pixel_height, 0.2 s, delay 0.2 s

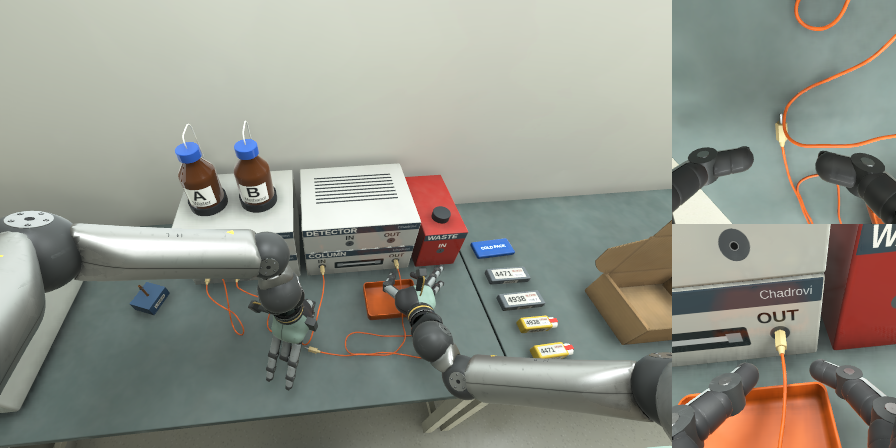R 178 721 452, -5 43 90, 100 0 6, 37, tips 0 -28 145, 23 96 135, 0 27 146, -23 99 132. L -80 722 292, 7 100 5, 37 -8 92, 40, tips 0 30 129, 23 -103 129, 0 -28 131, -23 -102 129. Base. Camera 798, 0 75 66, 100 0 0

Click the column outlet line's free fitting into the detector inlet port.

R408286136502476490499t500499500i500505496m500500500r500505496 L309343045494490509501t500500500i500500499m500500500r500501501 B500500500
